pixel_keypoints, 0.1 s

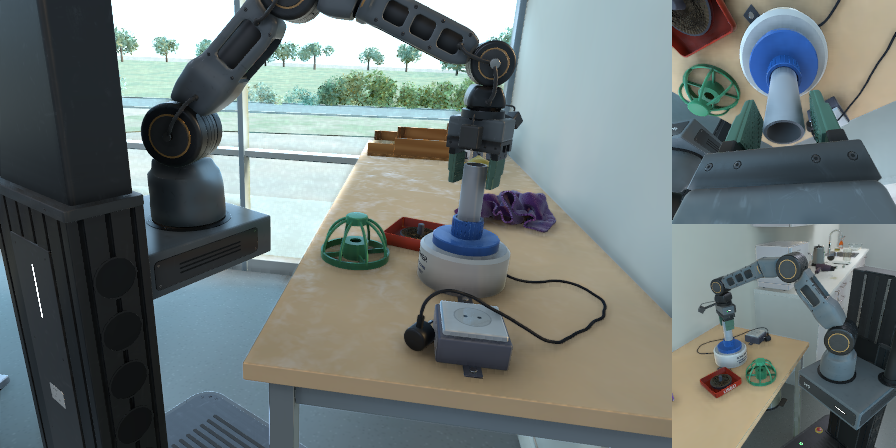R 241 -81 819, -4 94 33, 78 24 -59, 57. Base. Camera 382, 4 -94 -33

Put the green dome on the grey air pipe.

R647315496615416498659428494 B500500500
